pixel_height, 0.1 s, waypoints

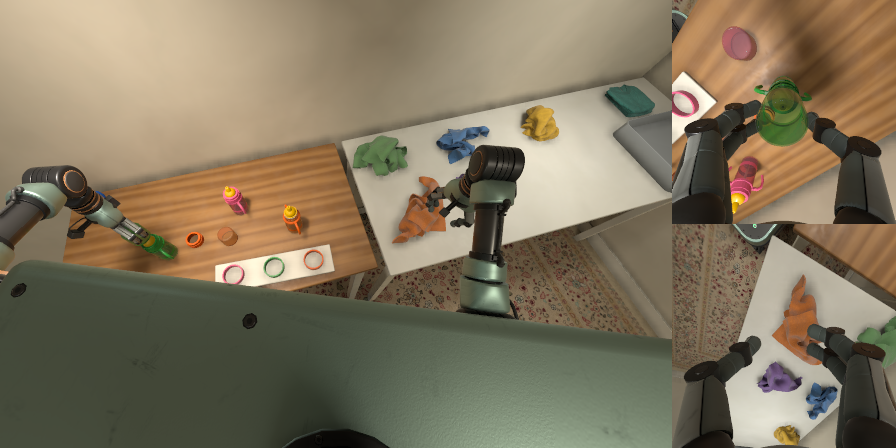R 296 626 321, -1 100 7, -69 -6 72, 51, tips 0 -35 145, 12 33 146, -12 34 146. L -587 687 295, -2 100 -4, -86 0 51, 45, tips 0 31 145, 12 -32 146, -12 -31 146. Base. Camera 874, 0 91 42, 100 0 0

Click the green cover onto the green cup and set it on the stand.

R443213248500500500501t500500500i500500500m500501500 L139231167482500512485t500464484i500531490m500530490 B500500500
